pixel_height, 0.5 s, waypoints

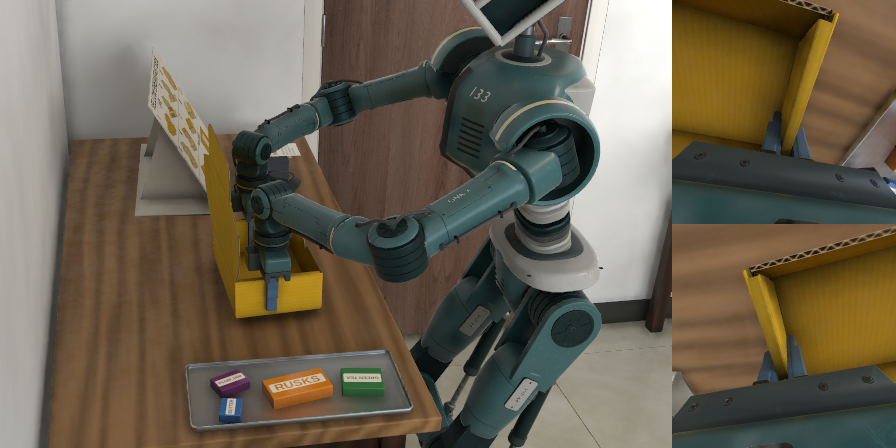R -132 936 1737, 0 100 1, 28 0 -96, 9. L -80 937 1504, -1 100 0, 28 0 -96, 9. Base. Camera 976, 2 46 89, 100 -4 0

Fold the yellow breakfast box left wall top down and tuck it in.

R252240040500499500497 L270300040501500499497 B498499499
